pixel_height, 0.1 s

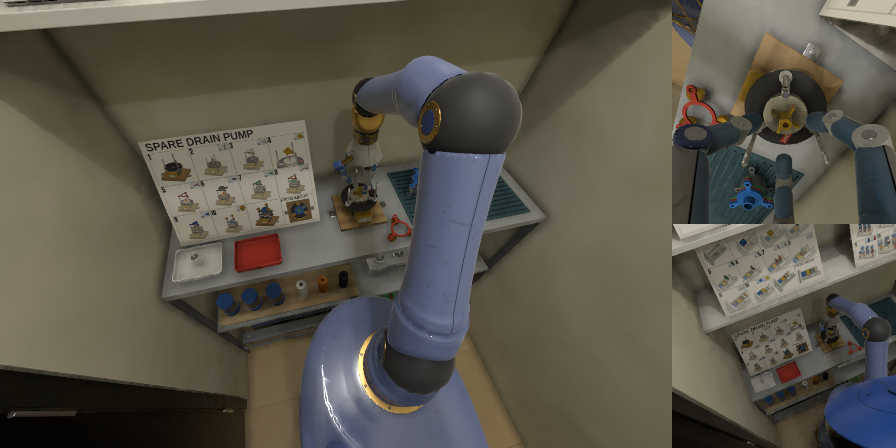R 72 545 537, 0 100 0, -22 1 98, 49, tips 0 -32 146, 28 16 146, -28 16 147. Base. Head -11 55. Camera 675, 0 81 58, 100 0 0

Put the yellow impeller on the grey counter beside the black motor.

R359187104500500500501t500501500i500500500m500500500 B500500500
